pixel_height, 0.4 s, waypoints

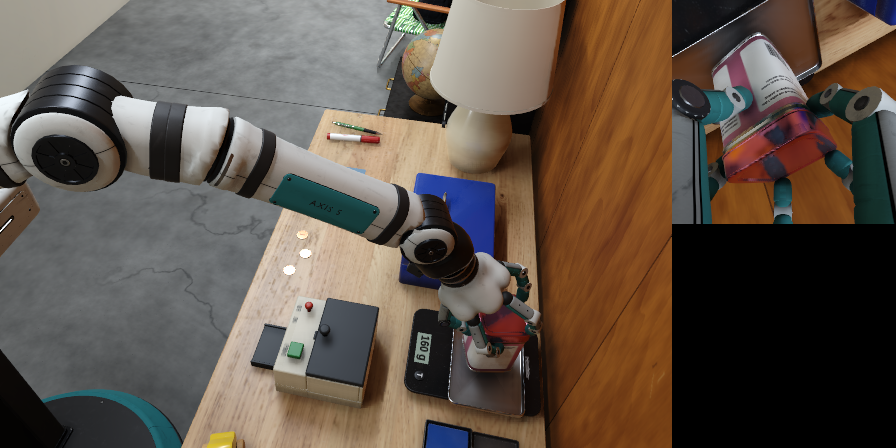R 257 692 482, 57 82 4, 82 -57 -3, 83, tips 0 -54 146, 43 -16 146, 28 37 146, -29 38 146, -42 -16 146. Camera 832, 0 71 70, 100 0 0

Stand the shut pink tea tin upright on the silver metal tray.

R498320130498500499485t500514498i487501496m504492499r497492499l514498496
